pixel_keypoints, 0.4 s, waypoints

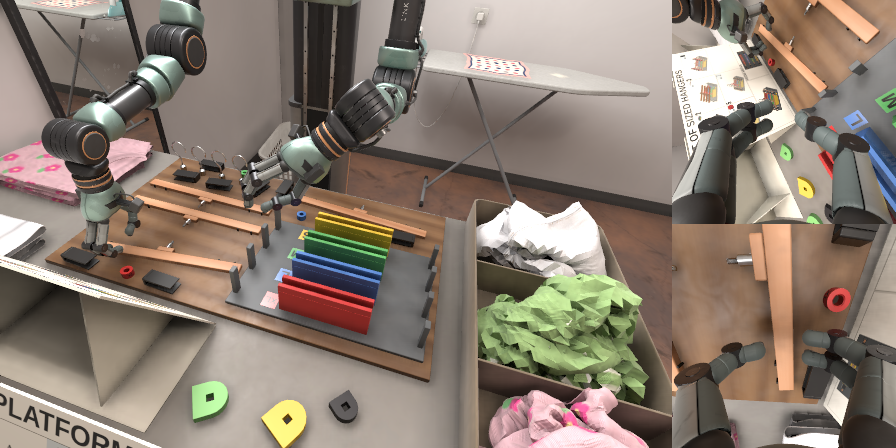R -450 40 742, -6 76 65, -16 63 -76, 36, tips 0 -27 129, 12 26 130, -12 26 130. L -134 -40 612, -76 56 33, 58 35 74, 23, tips 0 21 145, 12 -20 146, -12 -20 146. Base. Camera 1397, 6 -76 -64

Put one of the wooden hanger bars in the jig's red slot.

R274477531302528530284557525t500500500i500501500m500501500 L473400500433472503413456497t500500500i500500500m500500500 B500500500
